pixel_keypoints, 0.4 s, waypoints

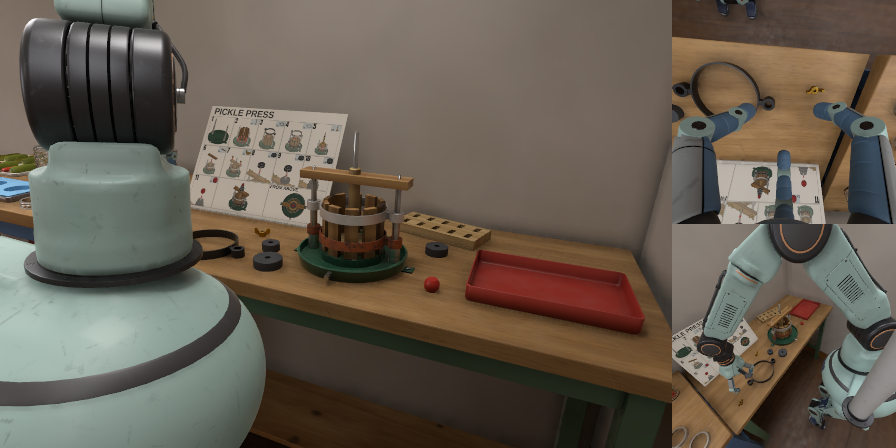R -390 -90 949, -3 94 33, -65 -27 71, 75, tips 0 -45 147, 40 23 147, -39 22 147. Base. Camera 366, 2 -95 -32

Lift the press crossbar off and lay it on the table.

R370294448377391441374381458t500500500i500500500m501500500 B500500500
